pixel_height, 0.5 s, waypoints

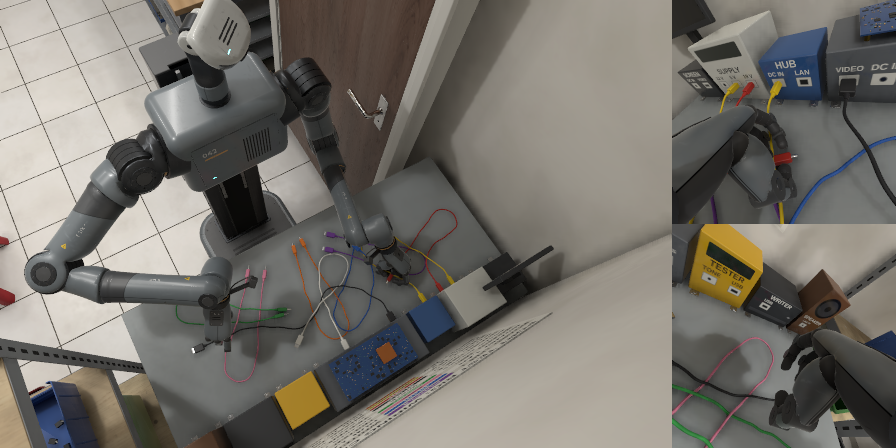R -212 1245 154, -9 100 -2, 1 -2 -100, 16, tips 17 24 108, 26 69 109, 6 44 75, -13 40 67. L 265 1335 332, -16 96 -24, -94 -7 33, 10, tips 17 -28 107, 26 -65 109, 6 -44 75, -13 -40 67. Base. Camera 1342, 7 93 36, 100 -7 0

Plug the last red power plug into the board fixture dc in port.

R224330097t500500500i500500500m500500500r500500499 L388278001500500500501t500500500i500500499m500500500r500500500
